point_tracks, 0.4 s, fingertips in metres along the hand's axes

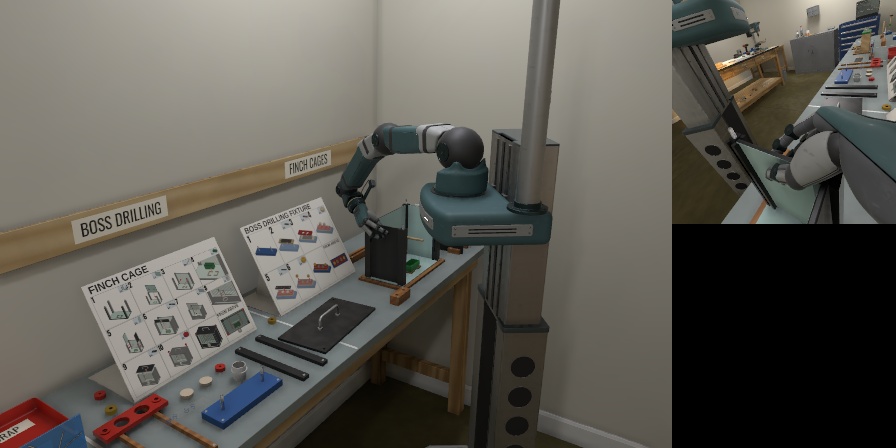R 163 34 1856, 77 63 -7, -37 36 -86, 0, tips 16 33 125, 26 49 122, 4 48 119. Base. Camera 798, -2 -95 -31
0: (355.8, 210.8, 1.865)
1: (384.1, 232.0, 1.865)
2: (382.3, 234.2, 1.847)
3 thumb: (0.016, 0.033, 0.125)
4 index: (0.026, 0.049, 0.122)
5 middle: (0.004, 0.048, 0.119)
base: (0.000, 0.000, 0.000)

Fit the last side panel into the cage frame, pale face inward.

0: (355.4, 211.0, 1.864)
1: (384.4, 231.3, 1.871)
2: (381.3, 235.2, 1.840)
3 thumb: (0.016, 0.023, 0.125)
4 index: (0.025, 0.062, 0.123)
5 middle: (0.002, 0.060, 0.122)
